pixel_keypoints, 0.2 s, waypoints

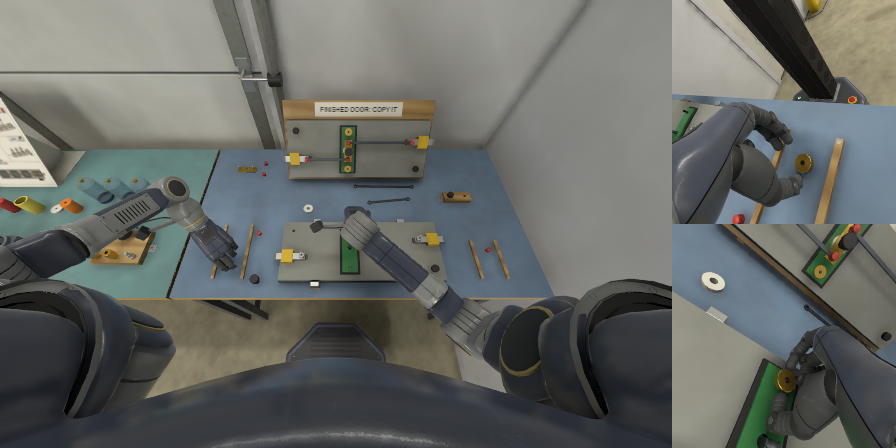R 44 20 735, 0 50 87, 5 -86 50, 18, tips 17 24 106, 17 70 108, 6 43 68, -10 42 59, -22 40 53. L -334 106 683, 0 50 87, -70 -62 35, 37, tips 15 -21 124, 24 -73 125, 7 -73 125, -10 -40 66, -21 -39 60. Base. Head 0 60. Camera 691, 0 -50 -87

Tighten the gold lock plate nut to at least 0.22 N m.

R515477500516517498510498503t500500500i500500500m500500505r500499505l501499504 L368526500384543498392559503t500500500i500500500m500500501r500500500l501500500 B500500500 E500499
